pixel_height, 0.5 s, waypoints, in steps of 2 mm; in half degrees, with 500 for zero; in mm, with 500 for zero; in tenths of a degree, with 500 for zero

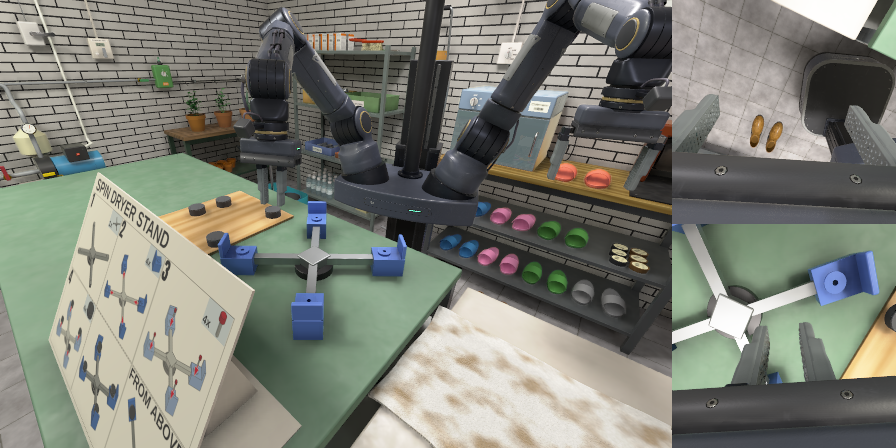R -126 258 573, -3 99 -14, -97 1 23, 25. L 474 183 527, 0 100 0, -92 0 39, 110. Base. Camera 1250, 1 48 88, 100 -2 0

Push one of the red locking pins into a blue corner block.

R189208472488523505500 L589176534500500500500 B500500500
